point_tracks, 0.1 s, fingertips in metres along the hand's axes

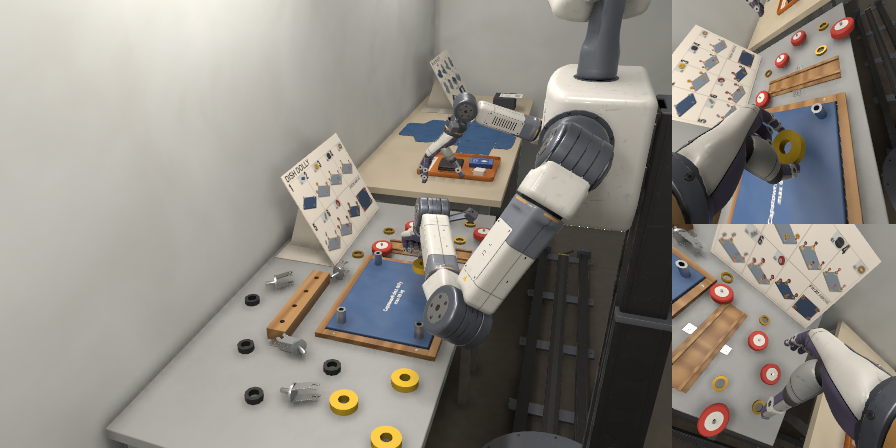R 327 -146 1770, 27 90 34, -89 10 44, 96, tips 15 -12 123, 21 106 124, 4 106 125, -13 107 122, -28 104 102. L 227 104 1487, 5 90 43, 14 42 -90, 33, tips 15 -14 124, 15 -79 125, 6 -45 63, -10 -42 56, -22 -42 51. Base. Camera 847, -4 -90 -44
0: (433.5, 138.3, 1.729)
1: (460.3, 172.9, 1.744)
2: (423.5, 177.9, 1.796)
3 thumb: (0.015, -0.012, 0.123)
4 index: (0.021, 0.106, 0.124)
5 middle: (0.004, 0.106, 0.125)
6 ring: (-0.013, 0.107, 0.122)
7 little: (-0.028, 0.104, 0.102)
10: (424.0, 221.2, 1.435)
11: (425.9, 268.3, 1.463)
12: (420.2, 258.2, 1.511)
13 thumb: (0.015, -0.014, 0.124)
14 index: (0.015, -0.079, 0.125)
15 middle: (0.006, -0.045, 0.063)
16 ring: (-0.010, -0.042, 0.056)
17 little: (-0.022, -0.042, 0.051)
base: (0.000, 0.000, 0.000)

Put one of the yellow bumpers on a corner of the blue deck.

0: (433.6, 138.2, 1.729)
1: (460.3, 172.9, 1.745)
2: (423.5, 177.9, 1.796)
10: (430.8, 211.9, 1.470)
11: (432.8, 256.6, 1.505)
12: (426.1, 250.1, 1.538)
13 thumb: (0.015, -0.027, 0.123)
14 index: (0.016, -0.066, 0.123)
17 little: (-0.021, -0.041, 0.051)
